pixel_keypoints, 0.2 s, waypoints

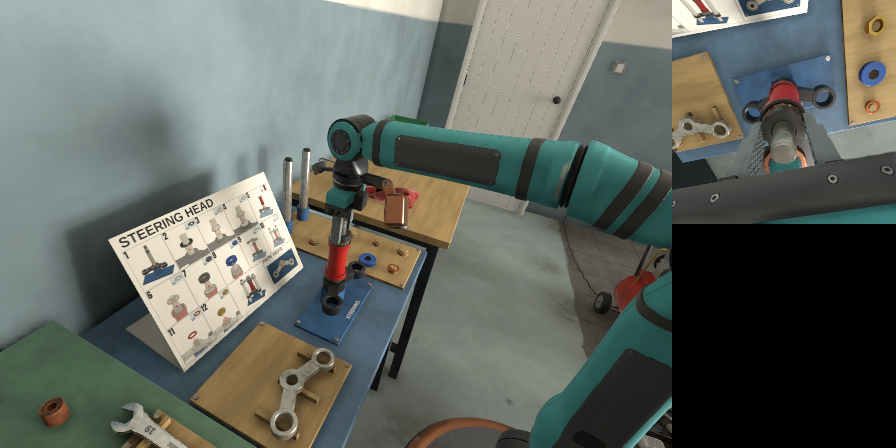R 12 20 789, -11 85 52, 44 -43 79, 44. Camera 642, 11 -85 -52

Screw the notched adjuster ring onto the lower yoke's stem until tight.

R510441500499518506510503495
